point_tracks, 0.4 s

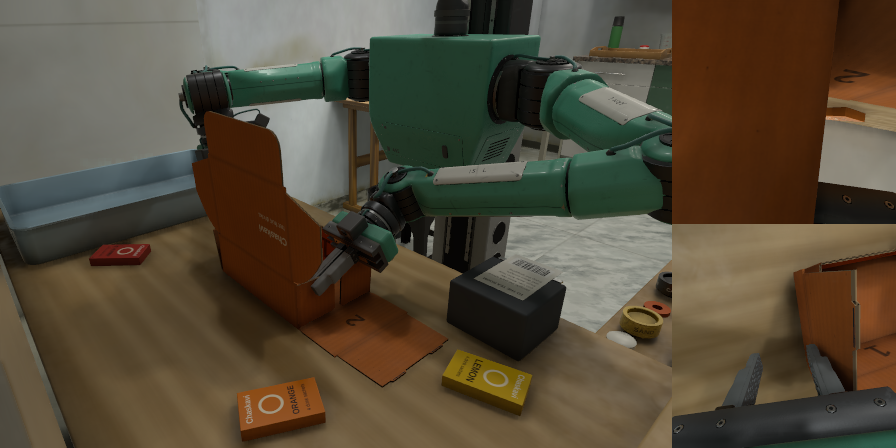R -194 -37 874, 18 95 24, 64 7 -77, 50. L -27 89 678, -67 66 -34, 66 31 -69, 2. Base. Camera 423, -2 -91 -41
0: (218.3, 140.8, 0.846)
1: (225.0, 202.8, 0.901)
2: (242.0, 204.3, 0.848)
10: (368.9, 229.1, 0.718)
11: (321.3, 286.1, 0.670)
12: (312.0, 280.1, 0.685)
base: (0.000, 0.000, 0.000)

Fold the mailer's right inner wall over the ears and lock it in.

0: (231.7, 130.6, 0.799)
1: (222.7, 187.7, 0.888)
2: (255.7, 203.7, 0.806)
10: (367.8, 232.2, 0.718)
11: (320.2, 289.6, 0.671)
12: (311.7, 284.2, 0.684)
